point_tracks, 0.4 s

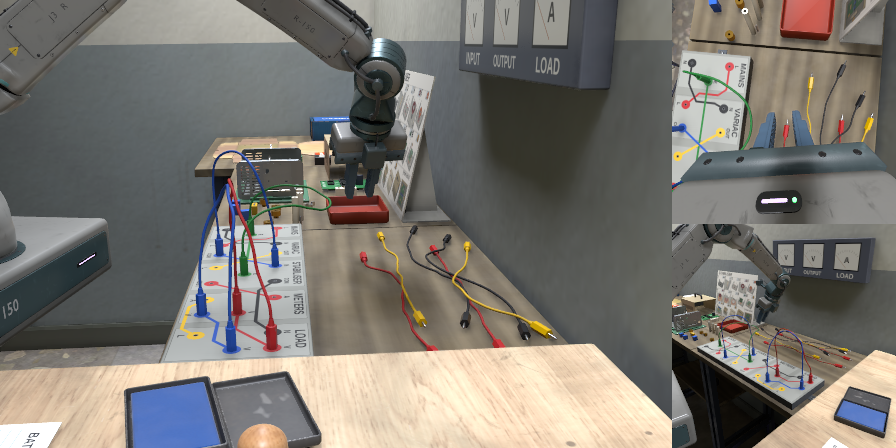R 39 -58 1112, -11 73 67, 97 -8 25, 23. Base. Camera 354, -1 -96 -26
0: (369.1, 128.2, 1.031)
1: (346.0, 189.0, 1.106)
2: (371.0, 187.2, 1.117)
base: (0.000, 0.000, 0.000)

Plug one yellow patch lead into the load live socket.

0: (389.9, 175.6, 1.096)
1: (366.2, 212.1, 1.197)
2: (389.9, 210.6, 1.204)
